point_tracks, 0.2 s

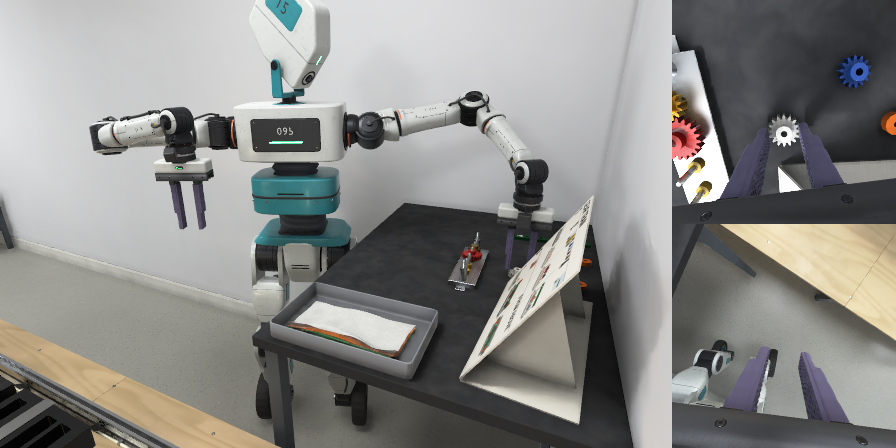R -370 -1 1049, 2 94 35, -100 -1 8, 40. L 494 113 1102, 3 94 35, 89 14 -44, 38. Base. Camera 538, -3 -94 -35
0: (184.5, 177.2, 1.007)
1: (202.7, 222.7, 1.046)
2: (180.3, 222.6, 1.051)
10: (523.1, 223.2, 1.061)
11: (529.0, 266.7, 1.089)
12: (505.7, 262.8, 1.115)
base: (0.000, 0.000, 0.000)

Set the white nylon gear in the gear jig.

10: (522.7, 224.9, 1.062)
11: (528.6, 268.2, 1.091)
12: (505.4, 264.3, 1.117)
